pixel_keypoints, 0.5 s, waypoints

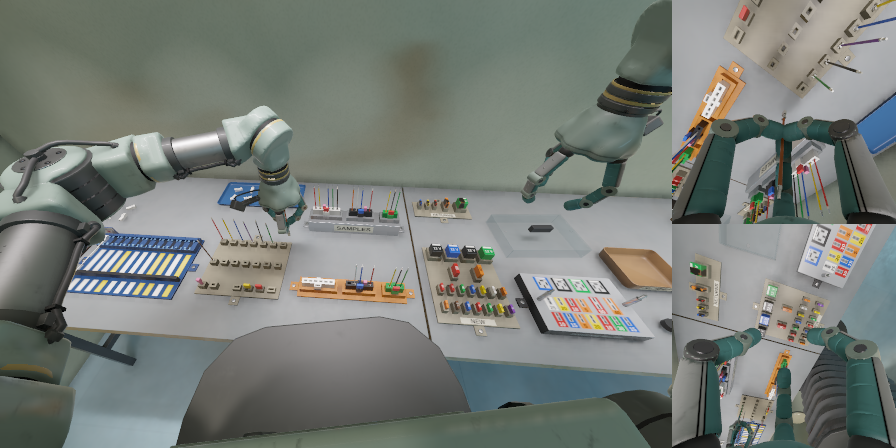R 390 -58 426, 0 67 74, -28 71 -64, 58, tips 0 -37 146, 32 19 147, -32 18 147. L -124 3 583, 0 66 75, -90 -33 29, 0, tips 0 5 131, 7 -3 132, -7 -4 132. Base. Camera 567, 0 -67 -74

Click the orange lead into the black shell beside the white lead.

R765357501t500500500i500500500m500499499 L489487396482535418498545406t500482484i475514472m525514472 B500500500
